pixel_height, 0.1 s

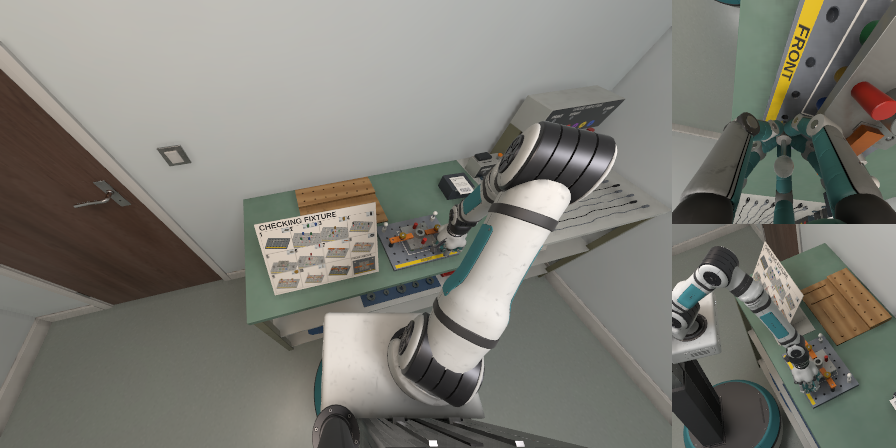R 452 805 467, 18 98 11, 33 -17 93, 11, tips 0 -14 145, 13 -4 144, 8 11 144, -8 11 144, -13 -4 144. Base. Camera 861, 0 81 59, 100 0 0

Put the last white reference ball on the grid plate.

R444246056500500500499t500522485i471510476m483476477r517475477l529509477 B500500500
